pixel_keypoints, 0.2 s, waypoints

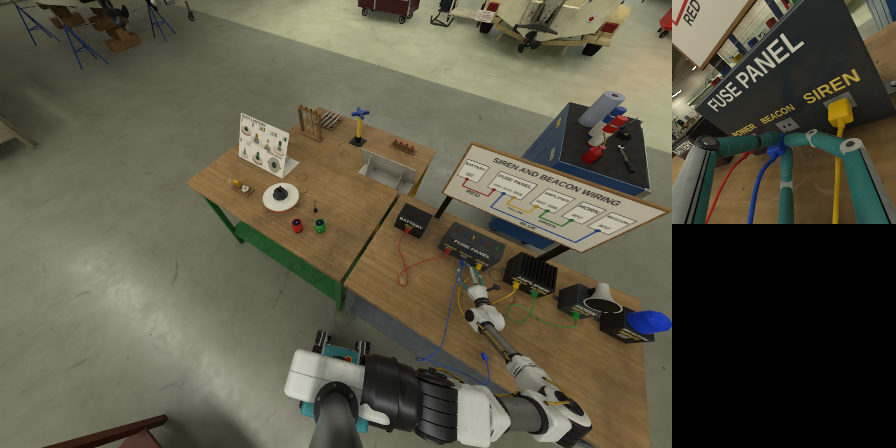R 653 201 1139, 5 -68 73, 32 71 63, 7, tips 0 -11 198, 6 3 197, -8 8 199. Base. Camera 1124, -1 -54 -84

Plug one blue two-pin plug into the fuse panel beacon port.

R636587501626555506626558497t500514495i487493494m517486492
